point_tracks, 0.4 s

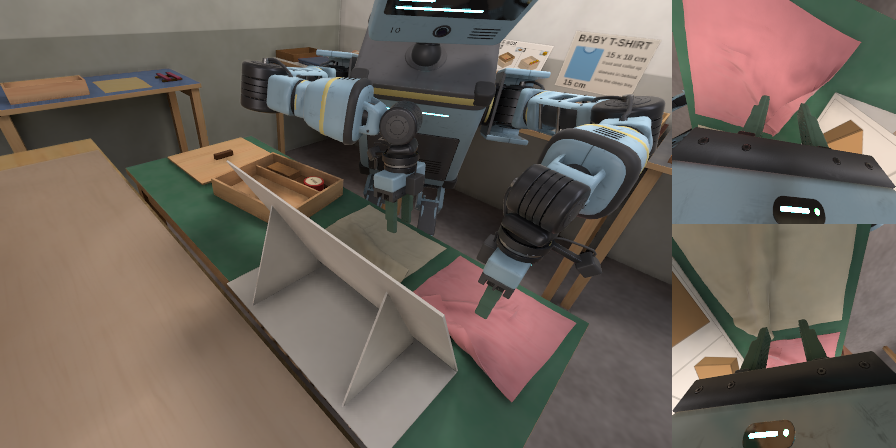R 135 -5 716, 7 87 48, 70 -39 59, 40. L 257 129 561, -7 78 62, -66 43 -61, 40. Base. Camera 1286, 5 -81 -58
0: (399.4, 167.4, 0.659)
1: (389.6, 226.4, 0.699)
2: (406.4, 215.6, 0.734)
10: (517.6, 247.6, 0.486)
11: (481.3, 310.9, 0.542)
12: (495.1, 290.4, 0.579)
base: (0.000, 0.000, 0.000)

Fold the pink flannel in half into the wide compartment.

0: (431.0, 187.7, 0.621)
1: (418.8, 248.9, 0.660)
2: (435.0, 236.3, 0.696)
10: (600.1, 276.0, 0.452)
11: (543.7, 335.0, 0.514)
12: (556.6, 313.6, 0.549)
